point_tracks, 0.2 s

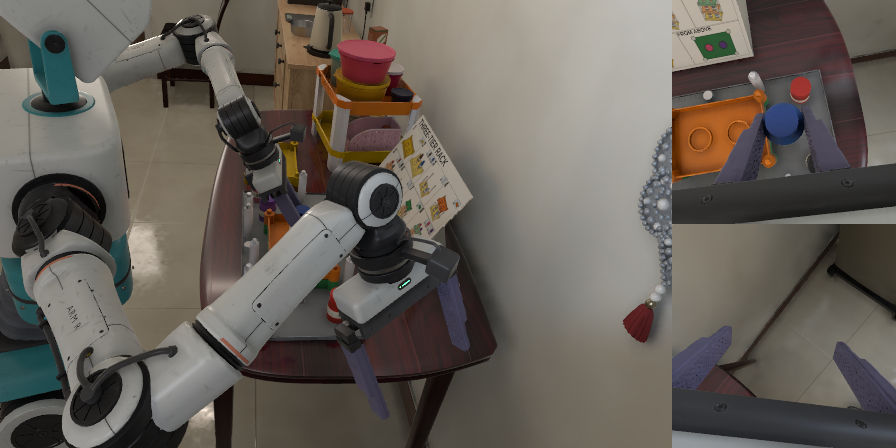R 106 184 659, 30 83 47, -78 50 -38, 128. L -67 3 1061, 39 73 57, 9 58 -81, 44. Base. Camera 1626, 12 -81 -58
0: (396.2, 297.0, 0.602)
1: (460.7, 336.2, 0.687)
2: (375.1, 407.7, 0.631)
10: (274.5, 178.4, 0.993)
11: (302.4, 234.2, 1.035)
12: (301.2, 215.4, 1.087)
base: (0.000, 0.000, 0.000)

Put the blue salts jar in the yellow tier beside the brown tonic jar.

0: (396.0, 296.7, 0.603)
1: (460.5, 336.0, 0.687)
2: (375.0, 407.5, 0.631)
10: (271.5, 162.4, 1.038)
11: (298.2, 215.0, 1.084)
12: (297.4, 200.7, 1.127)
